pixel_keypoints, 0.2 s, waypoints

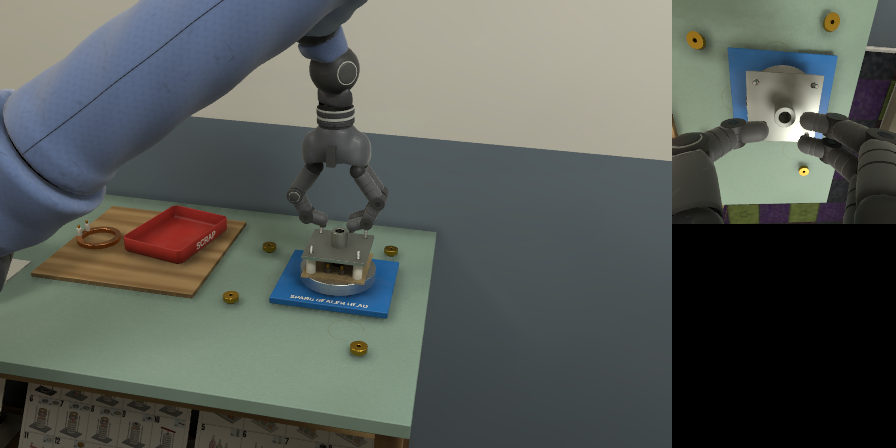R 4 2 1153, 2 91 42, 98 6 -18, 33, tips 0 -29 159, 15 27 160, -15 27 160. Base. Camera 620, 4 -90 -43

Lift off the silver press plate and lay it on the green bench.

R500402504485500504518503503t500500500i500500500m500500500 B500500500
